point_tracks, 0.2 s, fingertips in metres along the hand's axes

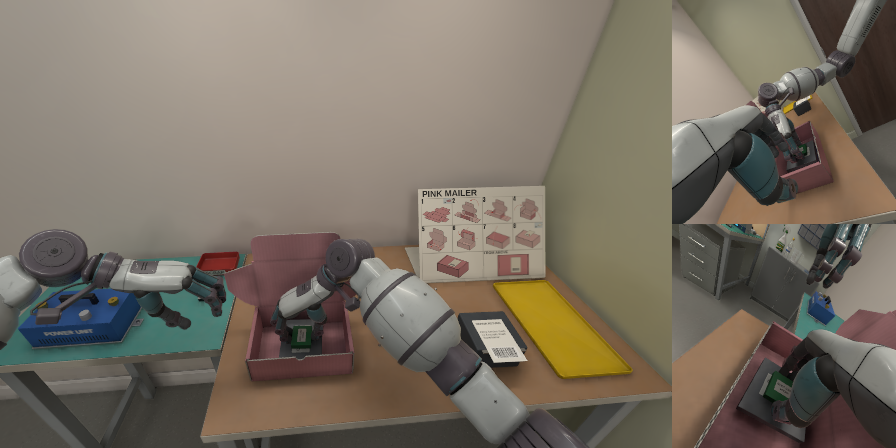R -85 271 746, -1 85 53, -100 1 -3, 44, tips 21 26 153, 30 90 155, 6 90 154. L -279 184 618, 34 74 58, -90 43 -2, 50, tips 21 -23 153, 30 -93 154, 6 -93 155. Base. Head 9 32. Camera 686, 0 -85 -53
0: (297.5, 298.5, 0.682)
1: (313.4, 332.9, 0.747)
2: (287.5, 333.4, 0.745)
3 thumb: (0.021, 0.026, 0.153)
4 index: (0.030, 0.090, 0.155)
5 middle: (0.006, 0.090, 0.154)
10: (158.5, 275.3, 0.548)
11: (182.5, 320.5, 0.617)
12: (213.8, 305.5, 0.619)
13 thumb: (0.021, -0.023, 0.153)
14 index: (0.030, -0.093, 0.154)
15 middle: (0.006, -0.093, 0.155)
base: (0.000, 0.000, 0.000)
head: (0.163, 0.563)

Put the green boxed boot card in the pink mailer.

0: (297.4, 298.0, 0.681)
1: (313.5, 332.4, 0.746)
2: (287.3, 333.0, 0.744)
3 thumb: (0.021, 0.025, 0.153)
4 index: (0.030, 0.091, 0.155)
5 middle: (0.006, 0.089, 0.154)
10: (158.6, 275.3, 0.548)
11: (182.6, 320.3, 0.617)
12: (213.9, 305.4, 0.619)
